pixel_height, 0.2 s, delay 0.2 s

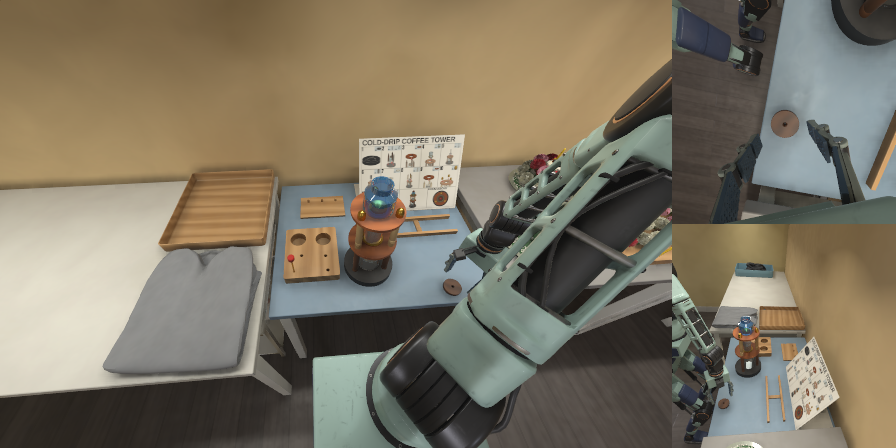R 389 682 356, 0 100 0, -52 0 85, 79. Base. Camera 764, 0 76 64, 100 0 0

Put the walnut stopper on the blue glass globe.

R457280057500500499500 B500500500
